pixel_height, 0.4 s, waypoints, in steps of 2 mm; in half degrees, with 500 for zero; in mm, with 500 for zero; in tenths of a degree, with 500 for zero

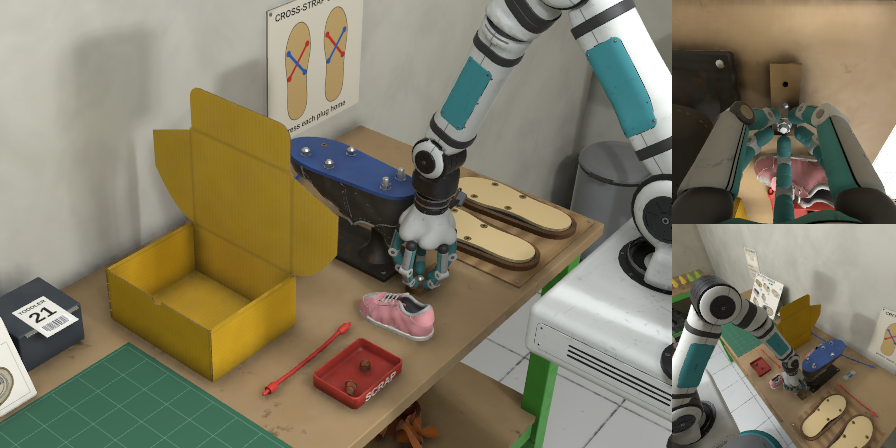R 183 1055 1459, -4 100 4, -4 3 -100, 26, tips 0 -21 147, 20 -6 147, 13 17 147, -12 17 147, -20 -6 146. Base. Camera 1906, 2 55 84, 100 -3 0

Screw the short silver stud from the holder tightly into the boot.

R419275424500500500487t500508500i493503500m496494500r504494500l507502500
